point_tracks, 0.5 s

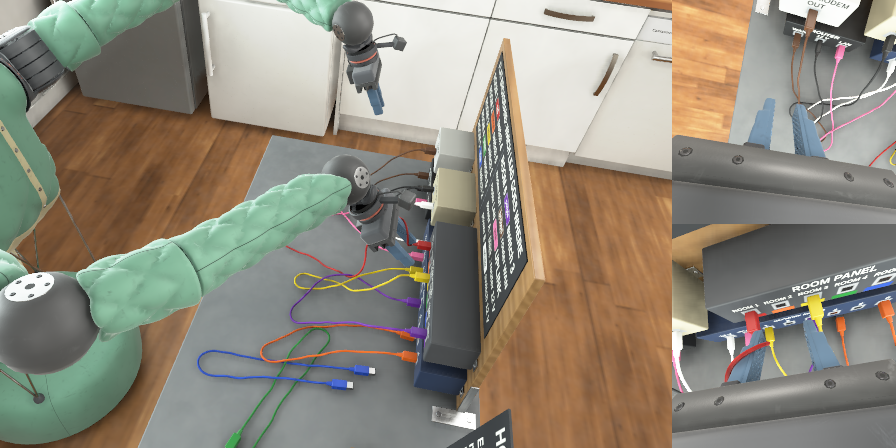R 141 50 1002, 60 61 52, -17 73 -66, 44. L 102 -282 1225, 32 70 64, -16 71 -69, 22. Camera 902, 8 -69 -72
0: (372.7, 210.4, 0.939)
1: (408.4, 236.2, 1.023)
2: (405.7, 261.4, 0.980)
10: (363.5, 59.7, 1.148)
11: (376.7, 109.8, 1.211)
12: (378.5, 100.2, 1.240)

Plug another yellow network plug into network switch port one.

0: (373.0, 211.3, 0.938)
1: (408.8, 239.0, 1.018)
2: (406.0, 262.0, 0.979)
10: (364.4, 61.0, 1.154)
11: (377.2, 110.9, 1.217)
12: (379.0, 101.3, 1.246)
